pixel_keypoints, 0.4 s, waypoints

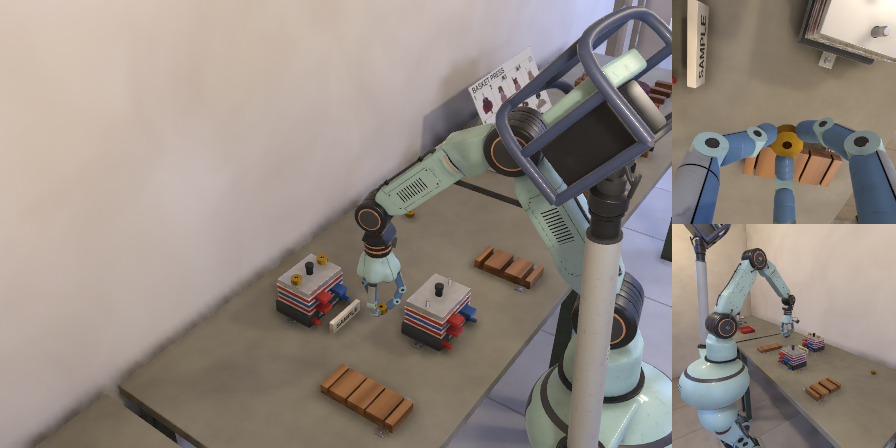R 100 183 1699, 6 84 54, 61 40 -69, 22, tips 0 -15 146, 18 10 146, -18 11 146. Base. Camera 1269, -2 -82 -57

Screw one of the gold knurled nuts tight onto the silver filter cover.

R586529511579587509588595515t500512494i486492493m517489491 B500500500
